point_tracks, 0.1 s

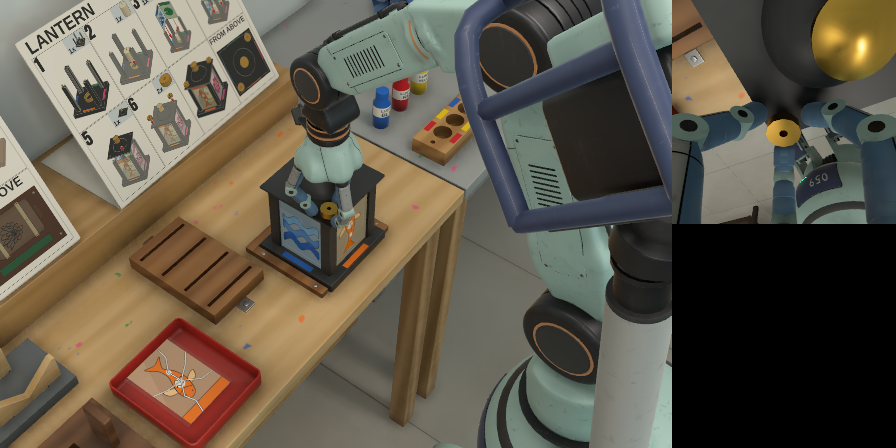R -11 -24 1268, 0 67 74, 100 2 -1, 32, tips 0 -24 146, 20 12 146, -21 12 146. Base. Camera 1099, 0 -67 -74
0: (327.4, 148.1, 1.179)
1: (310.4, 206.8, 1.268)
2: (345.0, 207.4, 1.268)
3: (0.000, -0.024, 0.146)
4: (0.020, 0.012, 0.146)
5: (-0.021, 0.012, 0.146)
base: (0.000, 0.000, 0.000)

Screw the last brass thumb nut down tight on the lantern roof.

0: (327.4, 147.6, 1.178)
1: (311.2, 212.5, 1.259)
2: (344.0, 200.9, 1.275)
3: (0.000, -0.025, 0.146)
4: (0.022, 0.012, 0.147)
5: (-0.022, 0.013, 0.146)
